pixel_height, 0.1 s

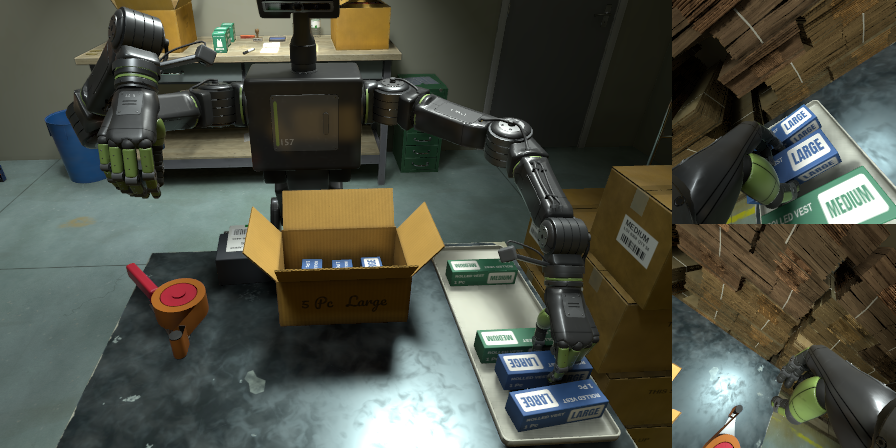R -277 317 629, 0 100 0, 5 0 -100, 20, tips 15 30 125, 21 64 125, 4 64 126, -12 65 122, -27 67 109. L 363 631 557, -10 99 -1, -8 0 100, 26, tips 15 -19 124, 15 -75 125, 6 -44 70, -10 -40 62, -21 -40 56. Base. Camera 680, 0 53 85, 100 0 0

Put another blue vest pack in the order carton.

R154183364500500500501t500500500i500500500m500500500r500500500l500500500 L549346088500505500485t500493499i501506499m500500499r500500498l500500499 B500500500
